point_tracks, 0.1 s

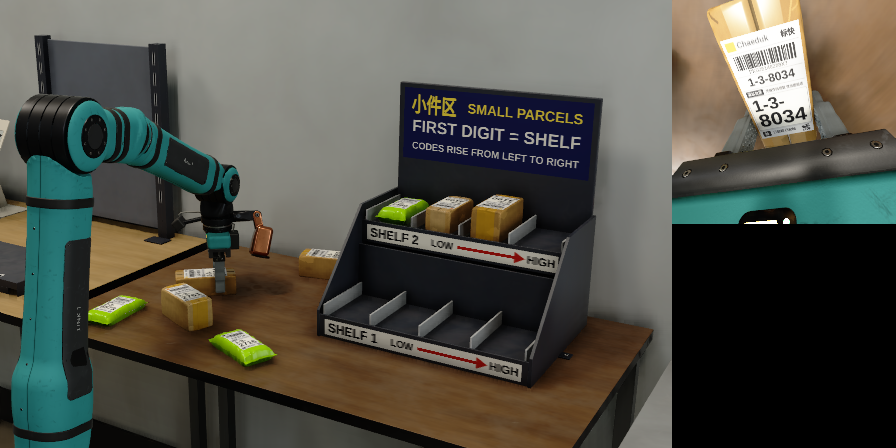R -257 127 2053, -1 96 28, -18 -28 94, 59. Camera 734, 0 -96 -29
0: (216.7, 228.5, 2.019)
1: (219.4, 286.8, 2.016)
2: (217.2, 274.6, 2.090)

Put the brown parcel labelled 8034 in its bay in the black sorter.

0: (216.5, 227.0, 2.018)
1: (219.0, 284.6, 2.019)
2: (217.1, 273.9, 2.085)
